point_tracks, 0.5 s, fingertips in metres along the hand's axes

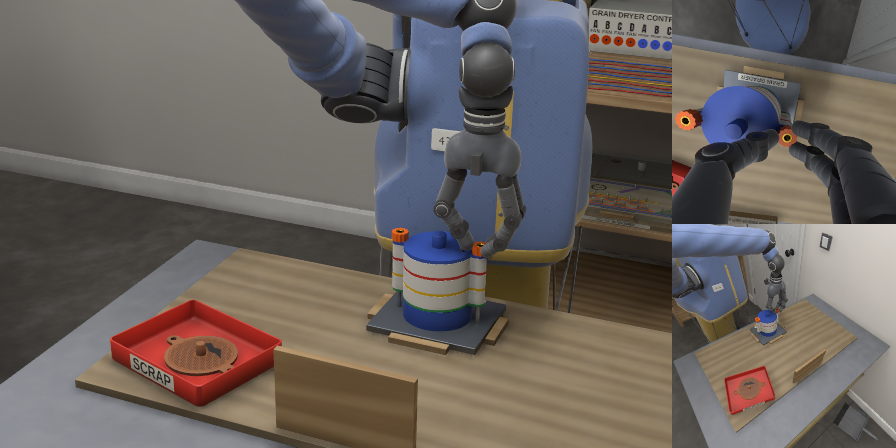R 215 24 1663, 1 92 40, 95 12 -30, 14, tips 0 -18 176, 15 19 178, -15 18 178. Base. Camera 874, -1 -91 -41
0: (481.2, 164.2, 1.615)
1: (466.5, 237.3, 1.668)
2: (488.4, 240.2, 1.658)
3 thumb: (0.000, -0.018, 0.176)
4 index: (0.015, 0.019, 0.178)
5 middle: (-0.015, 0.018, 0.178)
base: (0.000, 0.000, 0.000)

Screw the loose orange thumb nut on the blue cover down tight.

0: (482.6, 163.5, 1.615)
1: (475.6, 235.2, 1.672)
2: (481.4, 240.4, 1.655)
3 thumb: (0.000, -0.004, 0.171)
4 index: (0.015, 0.008, 0.174)
5 middle: (-0.015, 0.008, 0.174)
